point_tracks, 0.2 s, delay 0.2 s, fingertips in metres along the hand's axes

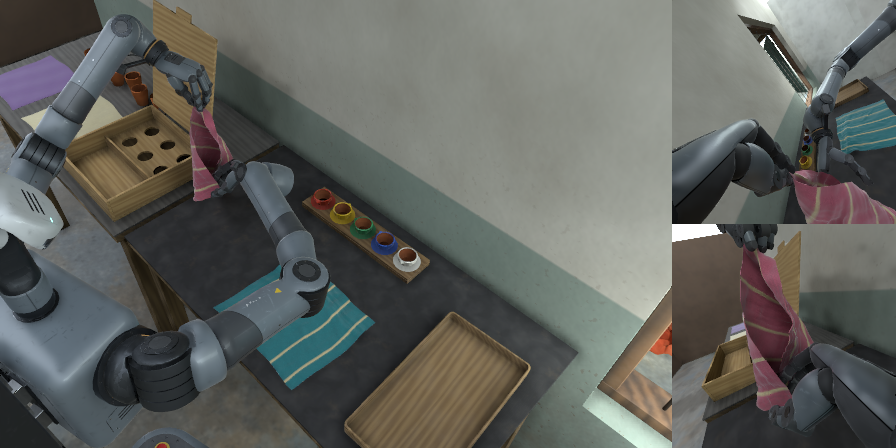R -312 -96 1444, -78 48 41, -8 -72 69, 25, tips 17 26 123, 25 68 125, 6 67 125, -14 68 121. L -335 -291 1355, 28 72 64, -91 -2 42, 0, tips 15 -40 124, 24 -49 125, 6 -48 125, -13 -47 121. Base. Camera 1945, 0 -68 -73
0: (248.2, 162.3, 1.395)
1: (214.7, 192.2, 1.429)
2: (215.9, 180.5, 1.460)
3 thumb: (0.017, 0.026, 0.123)
4 index: (0.025, 0.068, 0.125)
5 middle: (0.006, 0.067, 0.125)
6 ring: (-0.014, 0.068, 0.121)
10: (175.2, 59.4, 1.278)
11: (194.7, 104.1, 1.359)
12: (201.3, 103.5, 1.350)
13 thumb: (0.015, -0.040, 0.124)
14 index: (0.024, -0.049, 0.125)
15 middle: (0.006, -0.048, 0.125)
16 ring: (-0.013, -0.047, 0.121)
base: (0.000, 0.000, 0.000)

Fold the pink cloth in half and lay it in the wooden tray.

0: (248.0, 161.8, 1.388)
1: (214.4, 190.4, 1.425)
2: (215.3, 181.5, 1.448)
3 thumb: (0.017, 0.031, 0.123)
4 index: (0.025, 0.062, 0.125)
5 middle: (0.006, 0.059, 0.125)
6 ring: (-0.014, 0.060, 0.121)
10: (175.2, 59.3, 1.278)
11: (194.7, 104.1, 1.359)
12: (201.3, 103.5, 1.350)
13 thumb: (0.020, -0.064, 0.114)
14 index: (0.023, -0.036, 0.119)
15 middle: (0.006, -0.040, 0.121)
